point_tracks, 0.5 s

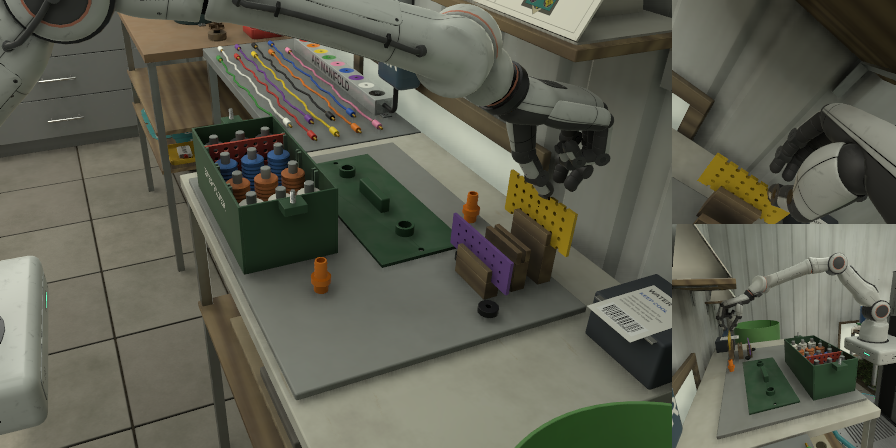R 309 -62 929, 25 77 58, 88 -43 19, 13, tips 21 50 177, 34 84 178, 9 84 178, -14 57 94, -30 55 84. Base. Camera 612, 0 -85 -52
0: (549.2, 104.1, 0.859)
1: (544.7, 183.7, 0.926)
2: (564.0, 174.0, 0.932)
3: (0.021, 0.050, 0.177)
4: (0.034, 0.084, 0.178)
5: (0.009, 0.084, 0.178)
6: (-0.014, 0.057, 0.094)
7: (-0.030, 0.055, 0.084)
base: (0.000, 0.000, 0.000)

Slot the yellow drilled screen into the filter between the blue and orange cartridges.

0: (546.7, 113.6, 0.866)
1: (542.0, 191.6, 0.934)
2: (561.4, 181.9, 0.940)
3: (0.021, 0.049, 0.177)
4: (0.034, 0.085, 0.178)
